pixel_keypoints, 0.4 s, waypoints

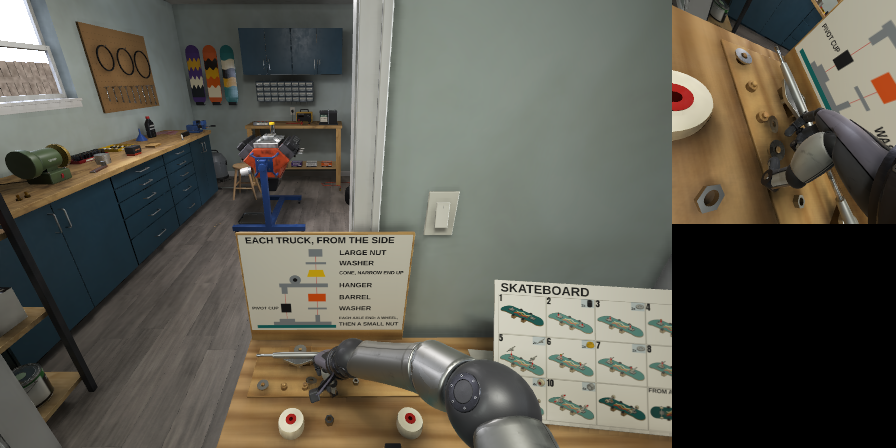R -27 380 723, 0 90 43, -50 -37 78, 23, tips 13 15 91, 14 64 92, 6 37 63, -9 33 55. Base. Head 0 25. Camera 675, 0 -90 -43

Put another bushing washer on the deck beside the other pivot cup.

R487685505492750505484728505t500500500i500501500m500500501r500500500 B500500500
